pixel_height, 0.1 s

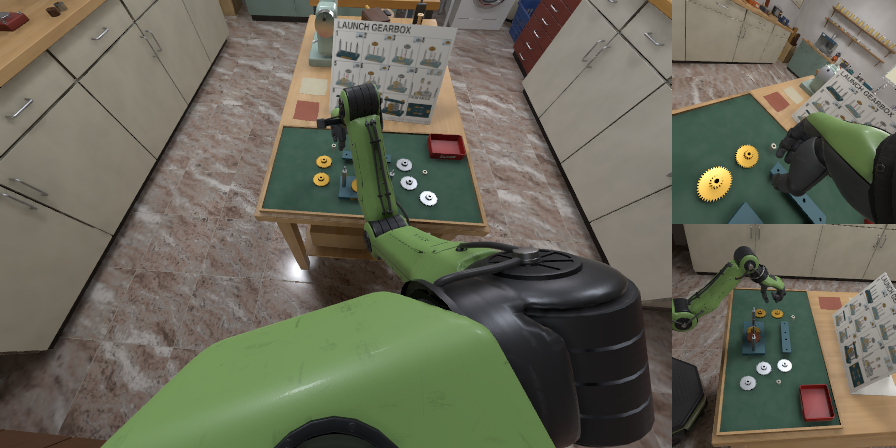R 11 492 526, -1 100 1, -20 -1 98, 23, tips 15 28 124, 24 65 125, 7 66 125, -10 40 66. Base. Camera 639, 0 89 45, 100 0 0

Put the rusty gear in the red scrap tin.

R359152146499520500499t499500500i500499500r500500500 B500500500
